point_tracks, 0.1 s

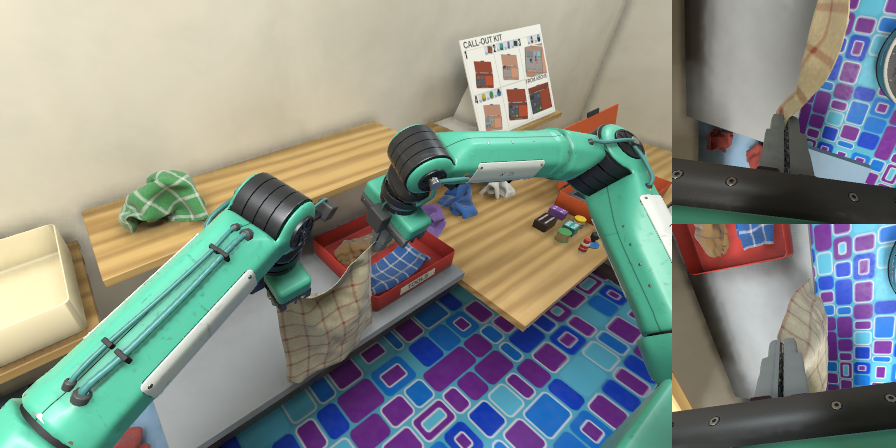R 77 34 671, -18 59 79, 56 72 -41, 2. L -93 110 574, -11 58 81, 57 70 -43, 2. Base. Camera 1605, -1 -79 -61
0: (398.4, 199.3, 0.576)
1: (374.2, 237.2, 0.675)
2: (381.5, 246.1, 0.667)
10: (273.4, 254.0, 0.477)
11: (278.5, 299.5, 0.569)
12: (271.3, 288.4, 0.578)
base: (0.000, 0.000, 0.000)

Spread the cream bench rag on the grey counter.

0: (397.8, 199.5, 0.577)
1: (374.0, 237.7, 0.676)
2: (380.7, 245.8, 0.668)
10: (273.6, 254.5, 0.478)
11: (278.5, 300.2, 0.570)
12: (270.9, 288.3, 0.580)
